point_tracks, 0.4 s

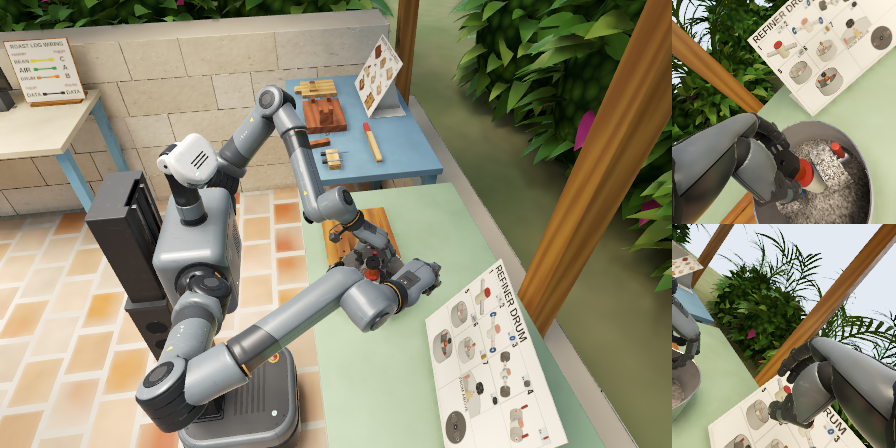R 185 138 913, 38 41 83, 63 -77 9, 36, tips 17 20 123, 26 73 125, 6 73 125, -13 41 66. L 104 107 1172, 0 74 67, -99 -8 9, 47, tips 17 -15 123, 26 -79 125, 6 -79 125, -13 -40 66. Base. Camera 1011, -2 -74 -67
0: (405.8, 268.4, 0.813)
1: (411.1, 295.8, 0.910)
2: (426.9, 275.8, 0.915)
3: (0.017, 0.020, 0.123)
4: (0.026, 0.073, 0.125)
5: (0.006, 0.073, 0.125)
6: (-0.013, 0.041, 0.066)
10: (374.3, 230.1, 1.092)
11: (359.9, 260.0, 1.175)
12: (383.6, 261.9, 1.170)
13: (0.017, -0.015, 0.123)
14: (0.026, -0.079, 0.125)
15: (0.006, -0.079, 0.125)
16: (-0.013, -0.040, 0.066)
base: (0.000, 0.000, 0.000)

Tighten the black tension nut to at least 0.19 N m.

0: (405.9, 268.9, 0.813)
1: (411.2, 296.1, 0.910)
2: (427.0, 276.2, 0.915)
10: (375.4, 230.2, 1.090)
11: (364.4, 266.8, 1.156)
12: (381.2, 255.0, 1.188)
14: (0.027, -0.079, 0.125)
